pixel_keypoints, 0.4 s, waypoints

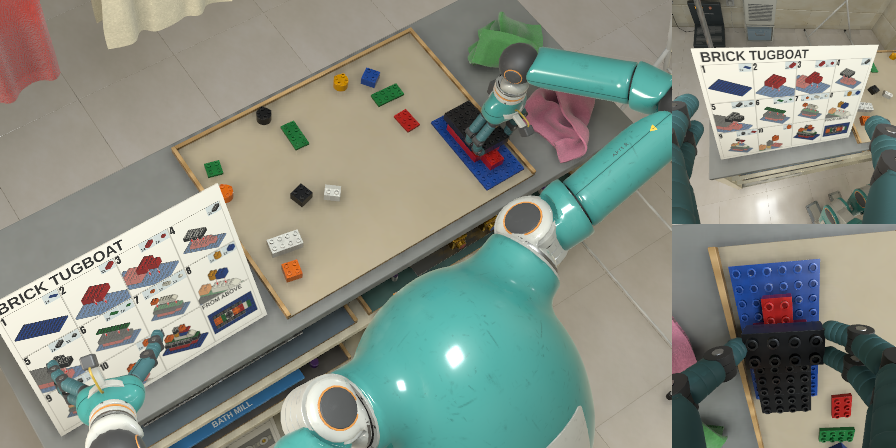R 309 -170 1974, -6 48 87, -85 44 -30, 57, tips 0 -37 145, 12 37 146, -12 37 147. L -322 186 1411, -25 -41 88, 94 -33 11, 126, tips 0 75 145, 12 -74 147, -12 -74 147. Base. Camera 1720, 5 -48 -87

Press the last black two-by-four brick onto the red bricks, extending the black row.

R670318503669361502644382504t500531491i500475495m500475494 L276768500 B500500500
